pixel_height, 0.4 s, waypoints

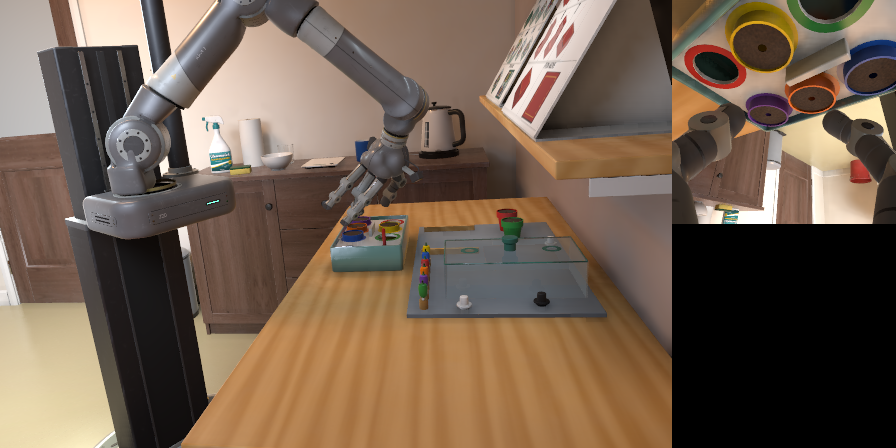R 64 302 1287, -29 88 39, -77 3 -63, 62, tips 0 -43 176, 30 117 164, 0 42 178, -30 122 159. Base. Camera 422, -2 26 97, 100 9 0

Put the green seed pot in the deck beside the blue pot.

R418198123475460470499t500499500i500506494m500499500r500501498 B500500500
